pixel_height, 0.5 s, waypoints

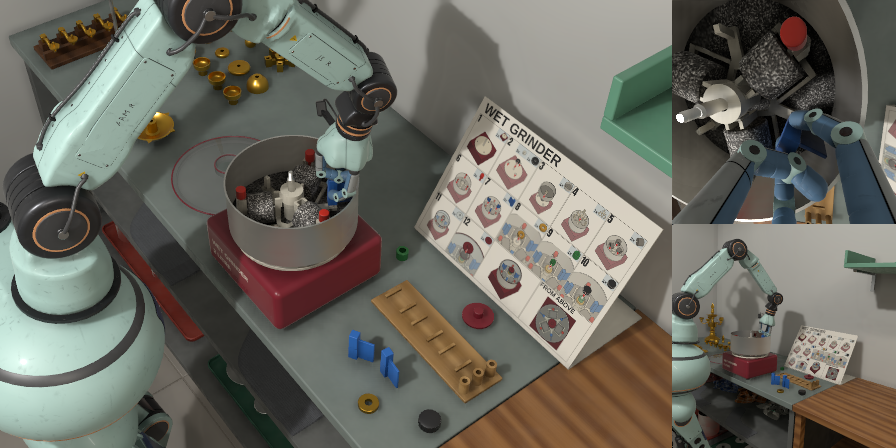R -11 1160 1185, -25 97 5, 97 25 2, 22, tips 0 26 98, 20 3 147, -8 5 144. Base. Camera 1365, 0 73 69, 100 0 0

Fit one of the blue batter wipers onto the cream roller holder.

R329187208496500483487t500502502i496502499m503501499 B500500500
